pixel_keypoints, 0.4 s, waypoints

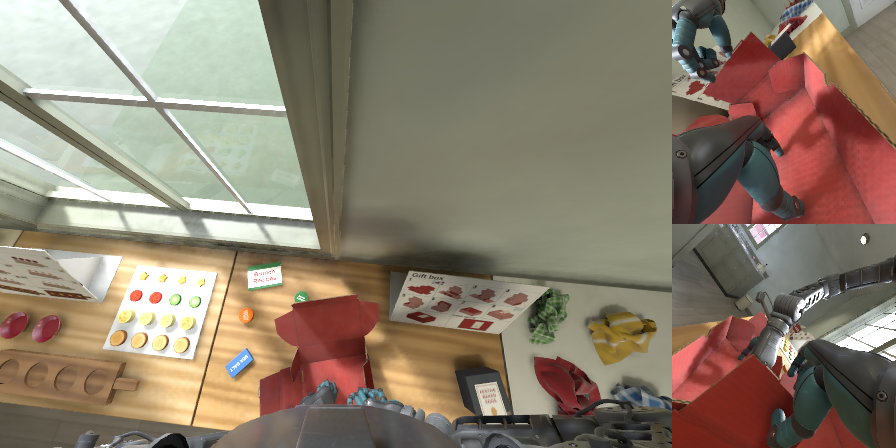R 79 512 684, -34 -3 94, -94 -7 -34, 34, tips 16 13 109, 15 80 110, 6 44 74, -10 41 66. L -45 583 789, -6 21 98, -93 34 -13, 46, tips 15 -2 124, 13 -82 125, 6 -43 73, -10 -40 65. Base. Head 0 69. Camera 964, 0 -36 -93

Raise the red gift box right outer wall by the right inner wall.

R575789501556741498544745502t500500500i500501501m500500500r500500500 L487773513477750510496737512t501500500i502492500m500500500r500500499 B500500500 E500500
